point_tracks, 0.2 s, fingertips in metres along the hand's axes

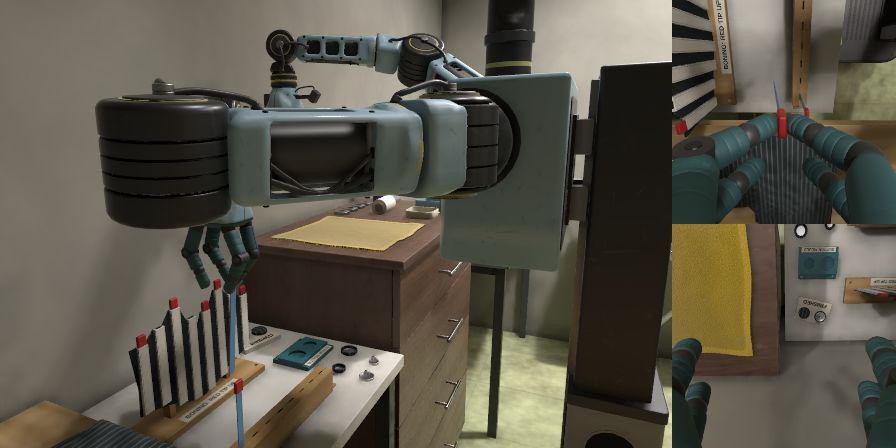R -114 -175 1112, 2 98 21, -46 19 -87, 112, tips 19 -66 131, 19 66 131, -19 66 131, -19 -66 131. L -160 77 696, 2 98 21, 89 8 -46, 3, tips 19 8 130, 19 -11 130, -19 -22 131, -19 22 131. Base. Camera 449, -2 -98 -21
0: (283.4, 93.4, 1.087)
1: (300.5, 145.5, 1.169)
2: (269.2, 148.8, 1.055)
3 thumb: (0.019, -0.066, 0.131)
4 index: (0.019, 0.066, 0.131)
5 middle: (-0.019, 0.066, 0.131)
6 ring: (-0.019, -0.066, 0.131)
10: (218.7, 194.1, 0.671)
11: (230.5, 277.3, 0.691)
12: (218.1, 275.2, 0.701)
13 thumb: (0.019, 0.008, 0.130)
14 index: (0.019, -0.011, 0.130)
15 middle: (-0.019, -0.022, 0.131)
16 ring: (-0.019, 0.022, 0.131)
base: (0.000, 0.000, 0.000)

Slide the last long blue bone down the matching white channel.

0: (283.4, 93.5, 1.088)
1: (300.5, 145.6, 1.169)
2: (269.2, 148.8, 1.055)
10: (201.4, 155.6, 0.706)
11: (212.3, 235.8, 0.726)
12: (202.2, 234.6, 0.736)
13 thumb: (0.019, 0.006, 0.130)
14 index: (0.019, -0.007, 0.129)
15 middle: (-0.019, -0.023, 0.131)
